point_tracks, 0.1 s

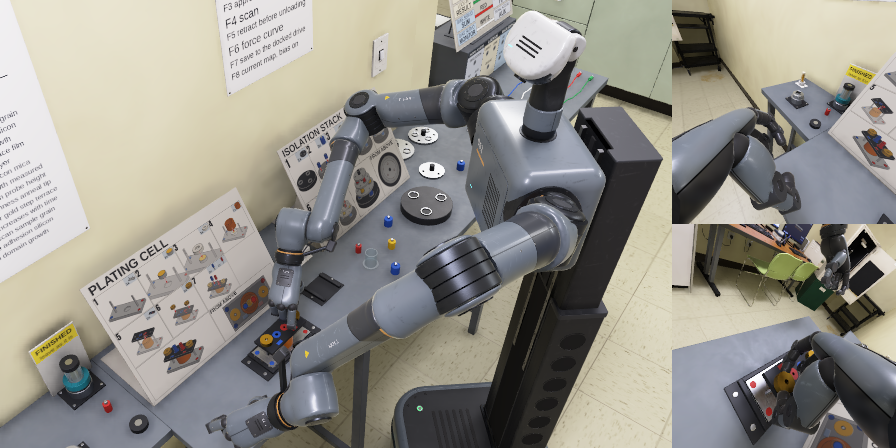R -101 216 1424, 0 74 67, -22 65 -72, 10, tips 16 27 108, 25 63 109, 6 45 64, -14 42 57. L -184 357 1158, -29 19 94, 82 -46 34, 23, tips 17 -19 108, 26 -73 109, 6 -44 75, -13 -41 67. Base. Camera 1167, 0 -75 -67
0: (288.5, 281.6, 1.343)
1: (292.8, 312.0, 1.435)
2: (289.2, 322.1, 1.412)
3: (0.016, 0.027, 0.108)
4: (0.025, 0.063, 0.109)
5: (0.006, 0.045, 0.064)
6: (-0.014, 0.042, 0.057)
10: (246.5, 421.1, 1.045)
11: (246.9, 407.4, 1.165)
12: (226.7, 420.4, 1.150)
13: (0.017, -0.019, 0.108)
14: (0.026, -0.073, 0.109)
15: (0.006, -0.044, 0.075)
16: (-0.013, -0.041, 0.067)
base: (0.000, 0.000, 0.000)

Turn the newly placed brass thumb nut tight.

0: (288.8, 281.3, 1.345)
1: (293.9, 313.8, 1.432)
2: (289.0, 319.6, 1.419)
3: (0.019, 0.036, 0.104)
4: (0.024, 0.051, 0.104)
6: (-0.013, 0.042, 0.057)
10: (246.4, 420.9, 1.045)
11: (246.8, 407.4, 1.165)
12: (226.6, 420.3, 1.151)
13: (0.018, -0.019, 0.108)
14: (0.027, -0.073, 0.109)
15: (0.006, -0.044, 0.074)
base: (0.000, 0.000, -0.001)
